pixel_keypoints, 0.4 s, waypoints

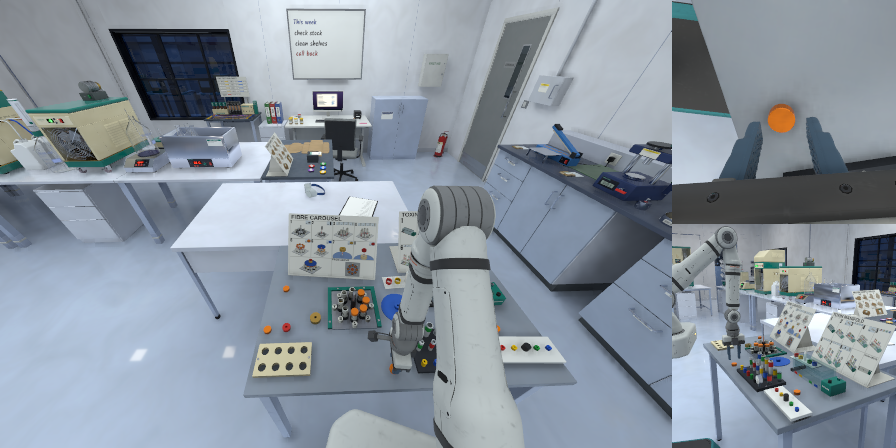R 194 456 738, 0 80 59, 7 -59 80, 40. Base. Camera 857, 0 -80 -60

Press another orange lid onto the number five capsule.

R564684503560725504556695503 B500500500
